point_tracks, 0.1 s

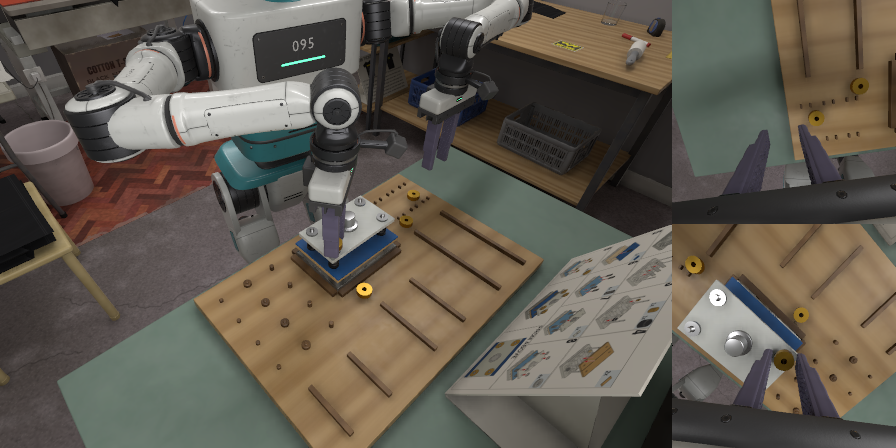R -3 29 689, -1 72 69, -21 67 -71, 34. L 221 -145 902, -1 72 69, -74 46 -50, 42. Base. Camera 619, 1 -72 -69
0: (333.7, 184.5, 0.606)
1: (336.6, 229.3, 0.708)
2: (329.8, 251.5, 0.670)
10: (444.9, 108.5, 0.819)
11: (425.5, 163.3, 0.887)
12: (442.6, 152.7, 0.917)
base: (0.000, 0.000, 0.000)

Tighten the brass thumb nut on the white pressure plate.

0: (333.8, 184.9, 0.606)
1: (336.3, 229.4, 0.708)
2: (330.1, 251.8, 0.670)
10: (444.9, 108.6, 0.820)
11: (425.4, 163.3, 0.887)
12: (442.5, 152.7, 0.918)
